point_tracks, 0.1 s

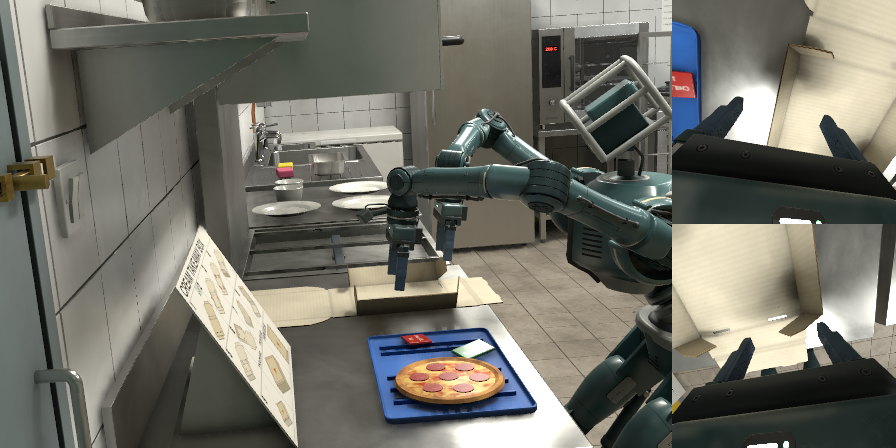R 257 63 1937, -6 98 21, -5 -21 98, 88. L 129 113 1744, -8 97 22, -6 -22 97, 108. Base. Camera 575, -7 -97 -21
0: (447.2, 200.0, 1.913)
1: (447.1, 255.1, 1.885)
2: (438.9, 244.2, 1.990)
10: (400.3, 221.3, 1.718)
11: (391.3, 267.6, 1.806)
12: (399.2, 284.6, 1.682)
base: (0.000, 0.000, 0.000)

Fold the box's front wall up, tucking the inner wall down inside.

0: (468.8, 199.7, 1.928)
1: (466.1, 254.8, 1.891)
2: (455.2, 242.6, 2.012)
10: (398.4, 221.3, 1.742)
11: (389.4, 268.5, 1.827)
12: (397.5, 283.2, 1.702)
